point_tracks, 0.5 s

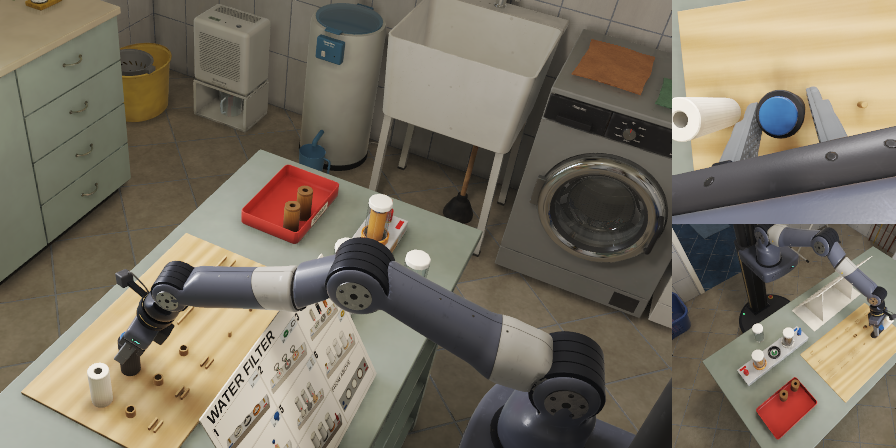R -396 234 1425, -54 57 62, 24 -60 76, 45. Base. Camera 1198, 10 -76 -64
0: (151.8, 314.8, 1.351)
1: (119.2, 358.2, 1.400)
2: (134.8, 333.5, 1.450)
base: (0.000, 0.000, 0.000)

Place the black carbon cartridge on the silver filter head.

0: (151.8, 314.8, 1.351)
1: (124.6, 349.5, 1.417)
2: (129.4, 341.9, 1.433)
